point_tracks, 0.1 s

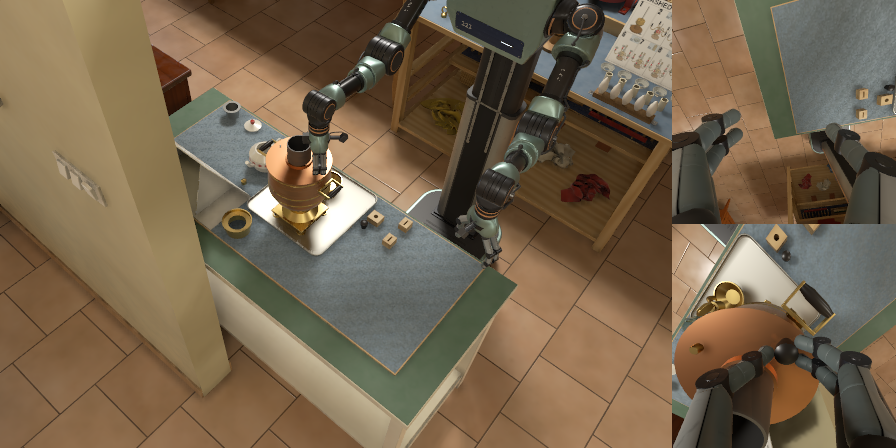R -53 -176 1834, -3 61 79, 9 79 -60, 21, tips 0 -19 145, 12 19 146, -12 19 146. L 356 60 1584, -4 61 79, -57 -66 49, 92, tips 0 55 145, 12 -55 146, -12 -54 147. Base. Camera 1664, 4 -61 -80
0: (317.8, 135.7, 1.739)
1: (316.8, 159.5, 1.846)
2: (317.9, 169.6, 1.821)
3: (0.000, -0.019, 0.145)
4: (0.012, 0.019, 0.146)
5: (-0.012, 0.019, 0.146)
10: (482.8, 217.4, 1.489)
11: (457.9, 231.5, 1.611)
12: (487.2, 261.1, 1.557)
13: (0.000, 0.055, 0.145)
14: (0.012, -0.055, 0.146)
15: (-0.012, -0.054, 0.147)
base: (0.000, 0.000, 0.000)

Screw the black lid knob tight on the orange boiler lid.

0: (317.8, 135.9, 1.739)
1: (316.9, 161.7, 1.842)
2: (317.8, 167.6, 1.827)
3: (0.000, -0.012, 0.143)
4: (0.012, 0.013, 0.145)
5: (-0.012, 0.014, 0.145)
10: (482.8, 217.4, 1.489)
11: (457.9, 231.6, 1.611)
12: (487.2, 261.0, 1.557)
13: (0.000, 0.056, 0.145)
15: (-0.012, -0.055, 0.147)
